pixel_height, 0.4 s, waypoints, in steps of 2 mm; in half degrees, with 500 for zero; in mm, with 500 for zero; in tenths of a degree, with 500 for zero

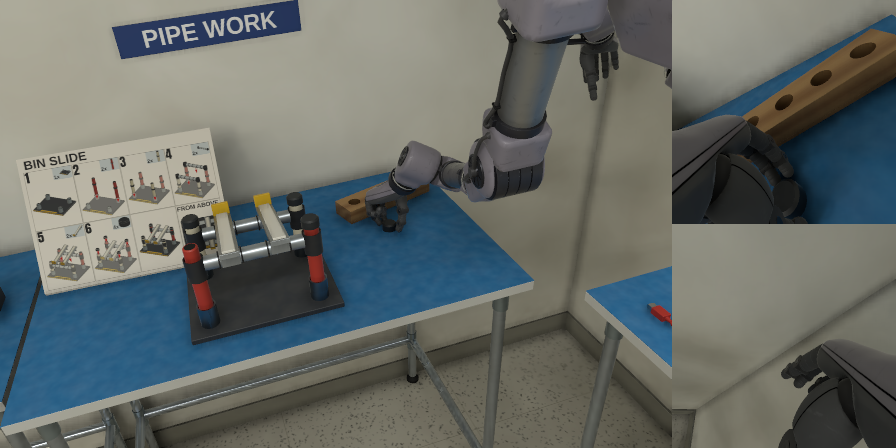R 570 459 1271, 20 98 -2, 32 -4 95, 96, tips 15 -12 123, 26 105 124, 5 106 125, -16 106 122, -40 102 103. L 66 692 1103, 0 100 -1, 66 -1 -75, 39, tips 15 -20 124, 23 -74 125, 5 -74 125, -11 -40 66, -27 -37 59. Base. Camera 1558, -5 53 85, 100 9 0

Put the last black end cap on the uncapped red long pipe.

R591085549 L389222433500500500488t500495500i500508500m500508500r500500500l500500499 B500500500
